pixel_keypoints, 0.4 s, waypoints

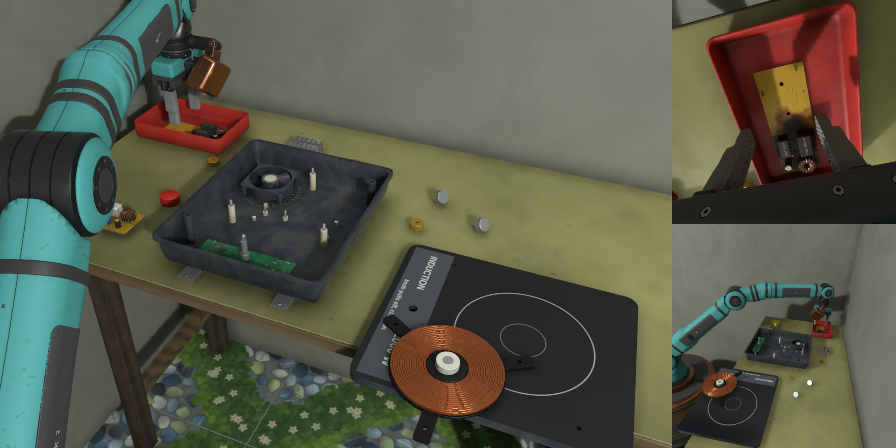R -304 -229 1289, -1 80 59, 37 -55 75, 63. Base. Camera 639, 1 -80 -59

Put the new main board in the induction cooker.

R313253433309359433336329440 B500500500
